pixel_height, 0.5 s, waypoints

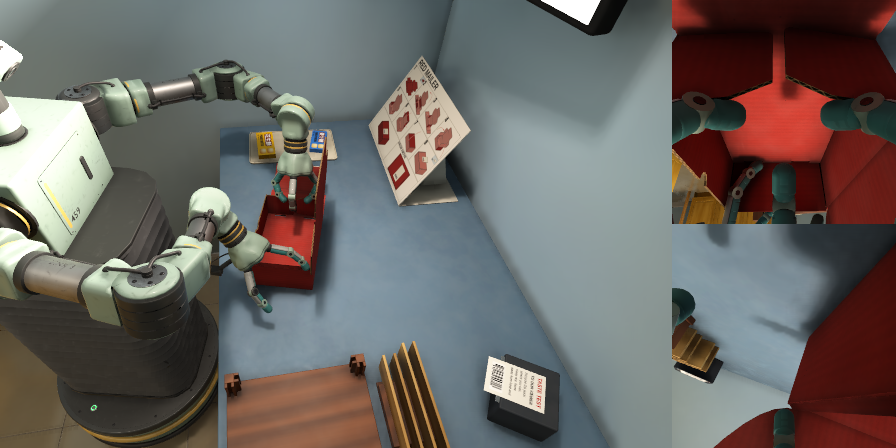R -89 807 545, 60 77 -21, 29 4 96, 128, tips 0 -72 147, 63 37 146, -62 36 147. L -69 793 791, -1 93 -37, 89 17 42, 54, tips 0 35 136, 30 -18 136, -30 -17 136. Base. Camera 870, 4 74 67, 100 -5 0

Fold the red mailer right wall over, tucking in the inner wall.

R277282058502494514499t500500499i500496500m500500500 L294205068499500500504t500502500i507506501m500499500 B500500500
